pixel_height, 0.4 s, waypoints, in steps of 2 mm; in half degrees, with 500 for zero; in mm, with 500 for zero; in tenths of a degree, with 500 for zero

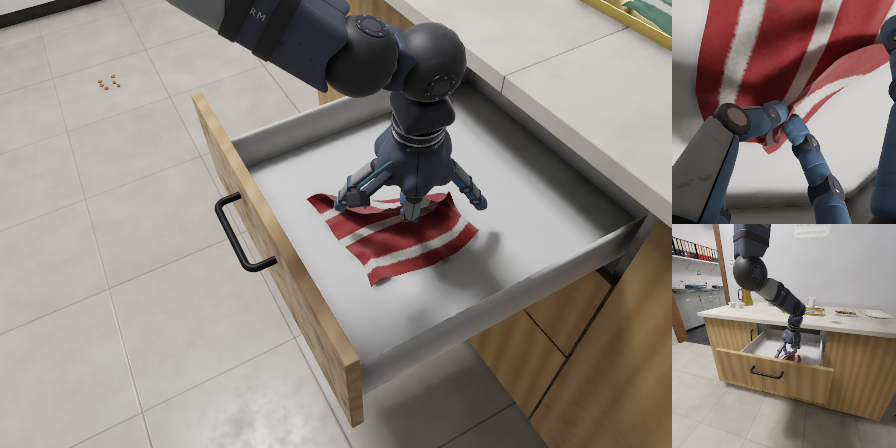R 64 528 471, -2 98 17, 4 -17 98, 0, tips 0 -7 147, 90 0 145, 0 8 148, -98 0 142. Base. Camera 1204, -5 77 64, 100 6 0

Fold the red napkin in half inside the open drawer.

R422242329510503501500t500515492i500500500m500478487r499500500 B500500500
